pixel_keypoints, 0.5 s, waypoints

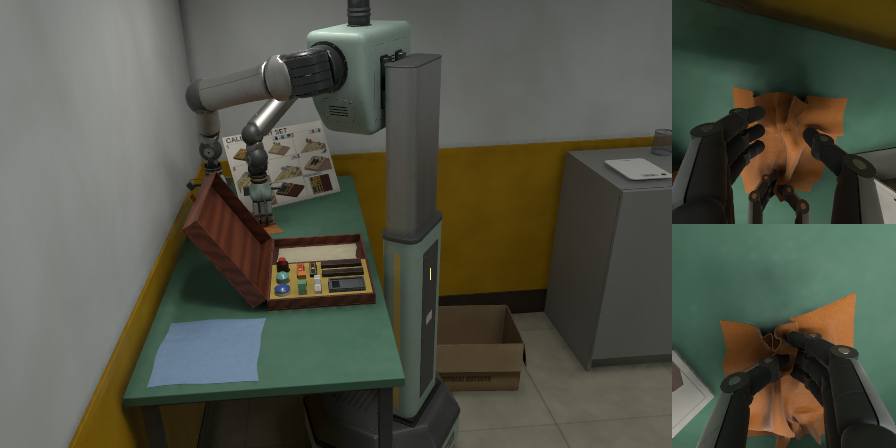R -262 -16 2028, 4 91 42, 20 40 -89, 0, tips 0 -3 143, 23 13 146, 0 13 150, -23 13 147. L -408 -36 1981, 5 91 41, -19 -39 90, 44, tips 0 31 145, 23 -30 147, 0 -30 147, -23 -30 147. Base. Camera 858, -4 -90 -42

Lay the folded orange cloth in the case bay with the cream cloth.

R434400478438447479438450478t500517489i500500500m500479492r500501501 L379435500384477502384489498t500500501i500500500m500500500r500500500 B500500500
